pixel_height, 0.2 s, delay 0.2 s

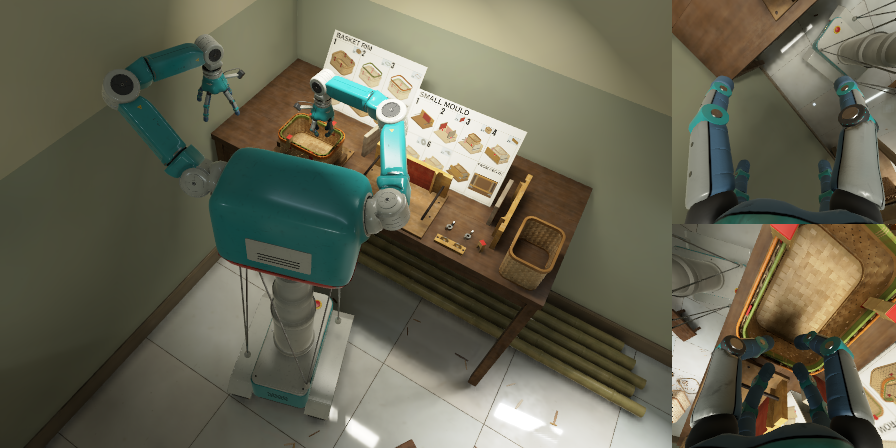R 24 1289 1383, 1 100 -1, 71 -1 70, 33, tips 0 -24 123, 24 0 123, 0 23 123, -24 0 123. L -326 1147 1330, 0 100 0, 91 0 -41, 126, tips 0 73 123, 73 0 123, 0 -73 123, -73 0 123. Base. Camera 1461, 5 80 60, 100 -6 0

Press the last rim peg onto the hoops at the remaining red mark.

R344139164500490496500t500499500i500500499m500500500r500500500 L218104314500500500500i500500500 B498500501
